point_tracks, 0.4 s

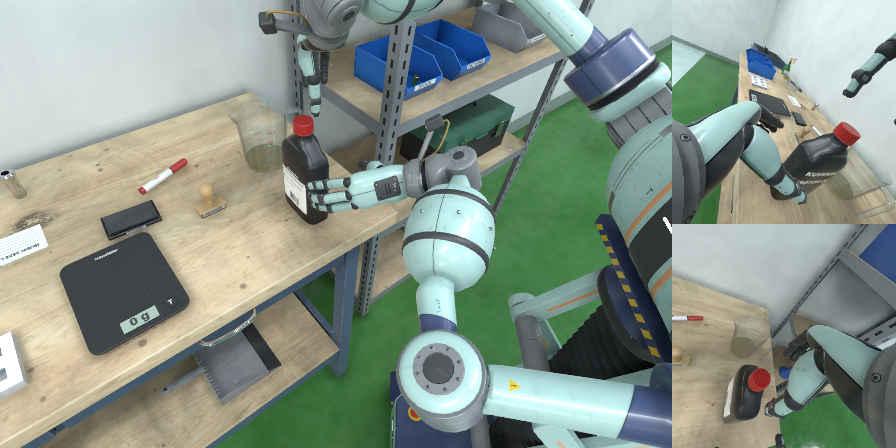R -41 -225 699, -3 68 74, -16 -73 66, 78, tips 15 1 124, 21 93 125, 4 94 125, -12 94 121. L 4 -86 739, -54 -19 82, 79 -44 42, 96, tips 15 11 123, 21 -104 125, 4 -106 125, -13 -107 122. Camera 642, 3 -68 -73
0: (309.8, 19.8, 0.611)
1: (314.5, 107.9, 0.667)
2: (307.7, 78.4, 0.732)
3: (0.015, 0.001, 0.124)
4: (0.021, 0.093, 0.125)
5: (0.004, 0.094, 0.125)
6: (-0.012, 0.094, 0.121)
10: (378.5, 183.5, 0.641)
11: (361.4, 164.2, 0.764)
12: (311.0, 188.8, 0.714)
13: (0.015, 0.011, 0.123)
14: (0.021, -0.104, 0.125)
15: (0.004, -0.106, 0.125)
16: (-0.013, -0.107, 0.122)

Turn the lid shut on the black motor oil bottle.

0: (335.0, 1.6, 0.591)
1: (337.8, 94.0, 0.647)
2: (328.8, 65.0, 0.712)
3: (0.015, 0.000, 0.124)
4: (0.021, 0.093, 0.126)
5: (0.004, 0.093, 0.125)
10: (404.8, 186.5, 0.590)
11: (381.9, 165.5, 0.713)
12: (329.2, 192.1, 0.663)
13: (0.015, 0.012, 0.123)
14: (0.021, -0.106, 0.125)
